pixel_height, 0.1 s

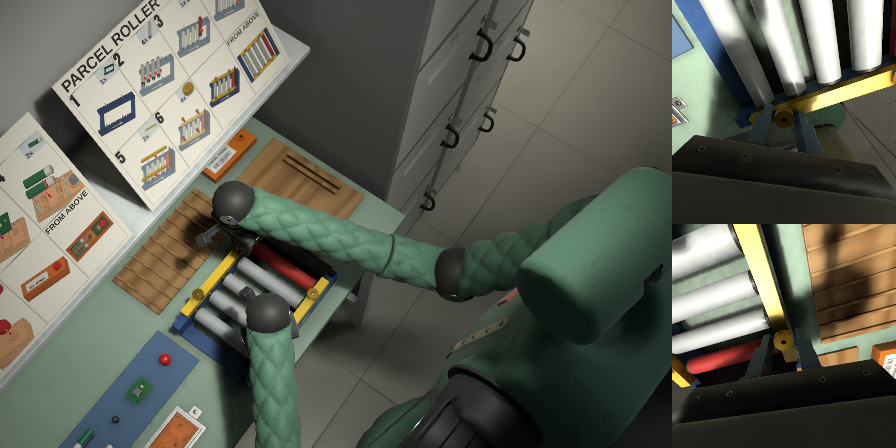R -132 1659 724, 0 100 1, -78 -1 63, 31. L -53 1660 486, 1 100 1, 93 -1 36, 31. Base. Camera 1742, 5 90 42, 100 -5 0

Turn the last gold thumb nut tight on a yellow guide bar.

R239242083500443500500 L271345082499443500500 B500500500
